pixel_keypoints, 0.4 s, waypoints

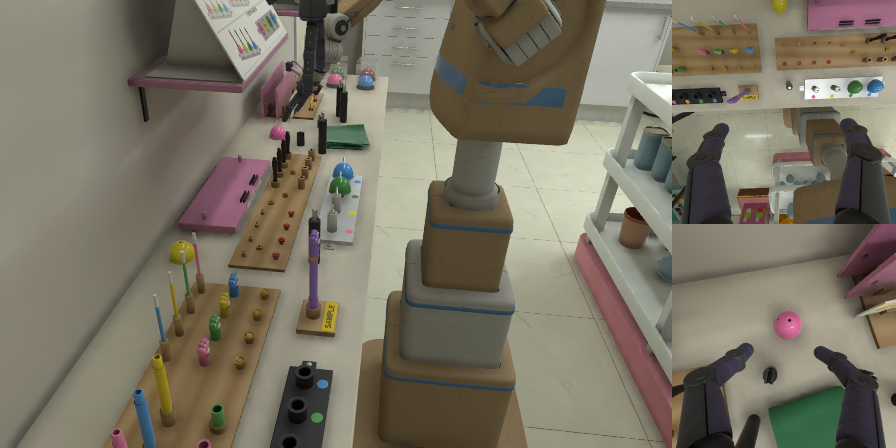R -136 -345 1680, -47 61 63, 38 -51 78, 71, tips 0 -44 146, 0 43 147. L -37 -258 937, -3 85 52, 11 -51 85, 126, tips 0 75 146, 0 -74 147. Base. Camera 677, 3 -85 -52

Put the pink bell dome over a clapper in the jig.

R469302519442350517458336520t500500500i500500500 L478166500484260500471295500 B500500500
